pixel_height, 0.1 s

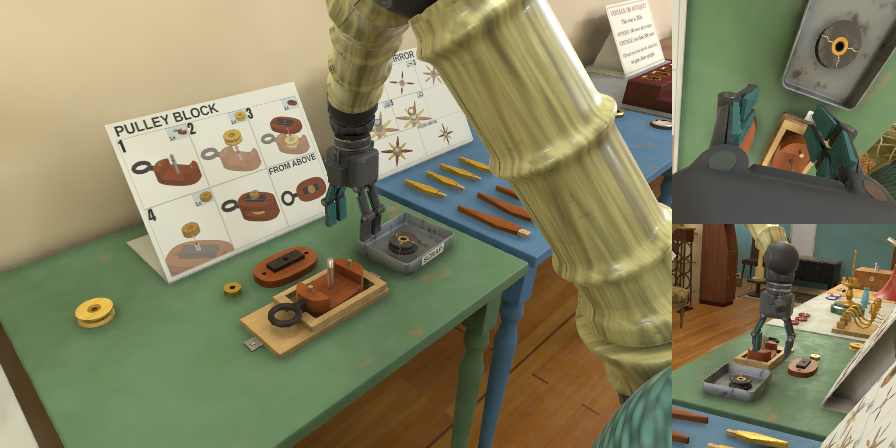R 26 483 845, 1 100 0, 75 -1 -66, 70. Camera 569, -1 50 87, 100 1 0

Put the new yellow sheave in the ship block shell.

R324226088500500501500
